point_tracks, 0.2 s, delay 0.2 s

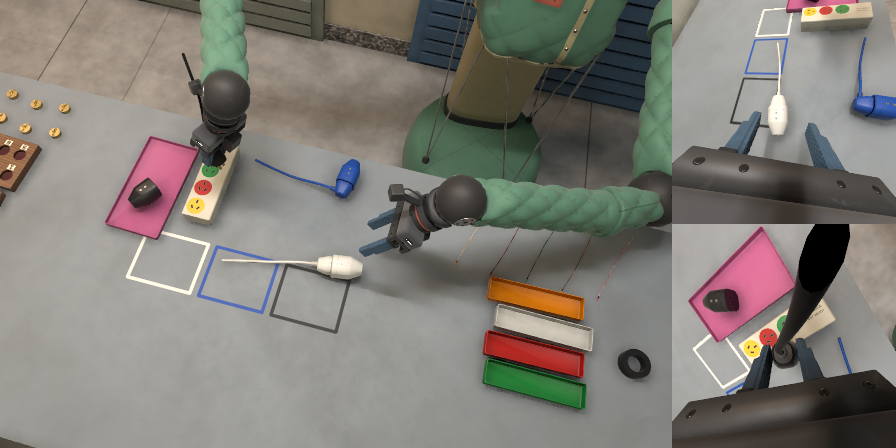R -259 -148 1151, -30 40 87, 58 -65 50, 33. L 69 26 1065, -71 32 63, 26 -71 65, 62. Camera 1112, 3 -41 -91
0: (219.5, 121.8, 1.047)
1: (204.5, 160.8, 1.138)
2: (221.7, 146.2, 1.164)
10: (419.0, 216.1, 0.990)
11: (374.5, 221.3, 1.092)
12: (365.2, 251.5, 1.038)

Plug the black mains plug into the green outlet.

0: (223.1, 131.0, 1.067)
1: (205.1, 157.8, 1.163)
2: (210.0, 151.0, 1.173)
10: (410.6, 234.6, 1.001)
11: (369.5, 234.2, 1.107)
12: (363.3, 269.6, 1.064)
